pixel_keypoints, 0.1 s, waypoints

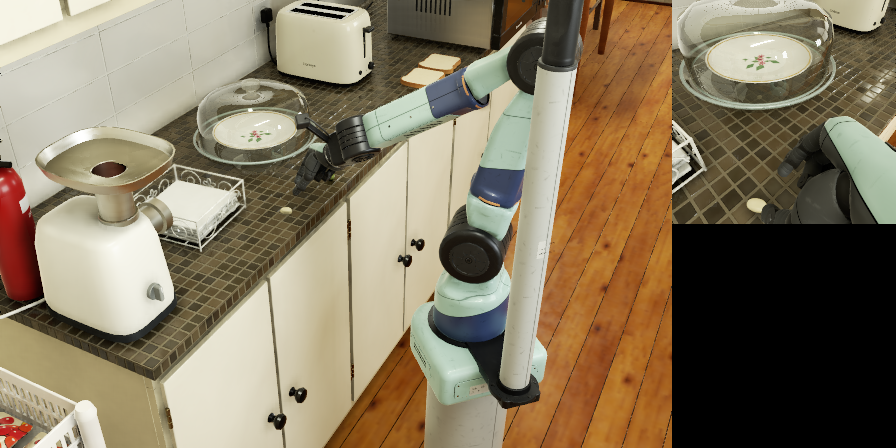R -79 -84 1619, -53 70 48, 3 -55 83, 16, tips 15 25 124, 15 69 126, 6 43 74, -10 40 66, -22 39 59. Camera 894, -3 -83 -55

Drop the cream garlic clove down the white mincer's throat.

R487388507456459505458443508t500498500i500500500m500500500r500500499l501501499
